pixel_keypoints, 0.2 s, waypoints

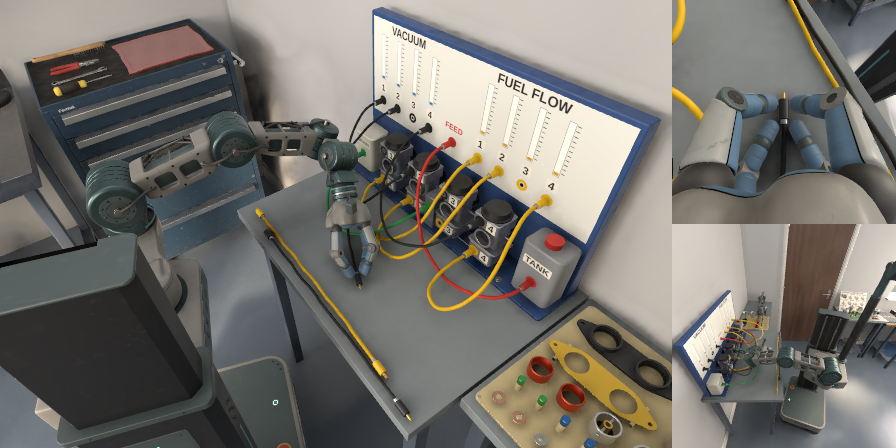R 47 102 1004, 16 99 -3, -74 14 65, 27, tips 0 -24 158, 23 0 158, 0 23 157, -23 0 157. Base. Camera 800, -7 -72 -70

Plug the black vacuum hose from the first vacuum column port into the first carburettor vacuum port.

R511490503528565502510568506i500500500m500501500r499500500 B500500499
